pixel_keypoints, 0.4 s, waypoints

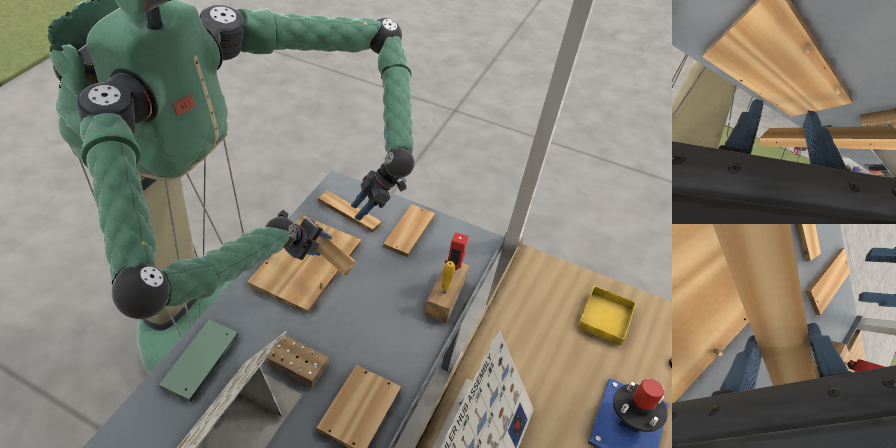R -42 60 1979, 53 18 83, 55 -81 -18, 50. L 66 -43 2045, -58 66 48, 19 68 -70, 45. Base. Camera 1612, 2 -71 -71

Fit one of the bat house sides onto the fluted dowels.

R462519500480540500490516500 L538444486513494474516485482 B500500500
